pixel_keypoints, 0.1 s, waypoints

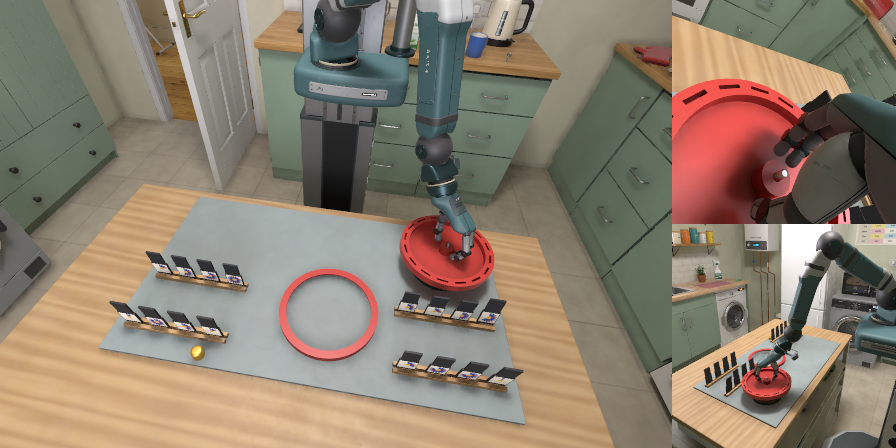R 267 50 781, -6 70 71, 53 62 -57, 45, tips 15 17 124, 21 77 125, 4 76 125. Base. Camera 1479, 5 -69 -72

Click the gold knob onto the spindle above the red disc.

R627465476600509482621538475t500499500i500500500m500500500 B500500500
